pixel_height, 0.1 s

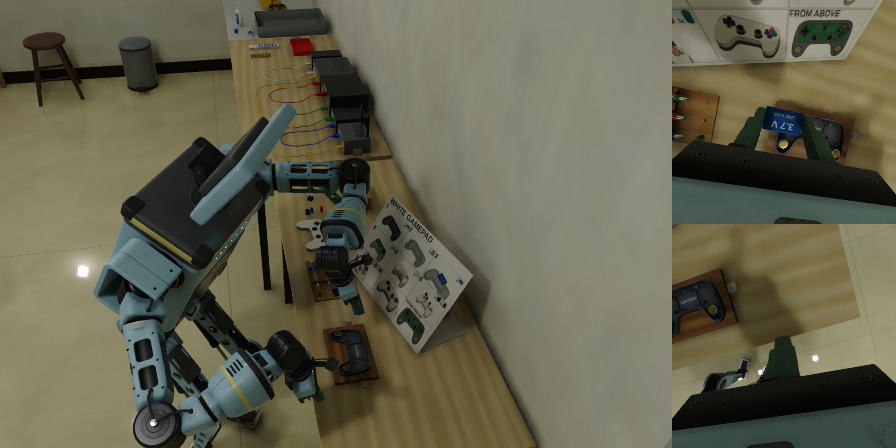R -17 1240 809, 35 93 4, 12 0 -99, 0. L 89 1242 1124, 37 93 7, 20 -1 -98, 51. Base. Camera 1364, 1 64 77, 100 -2 0

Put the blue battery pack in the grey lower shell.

R318395123500500500500 L357321090499500500494 B500500500
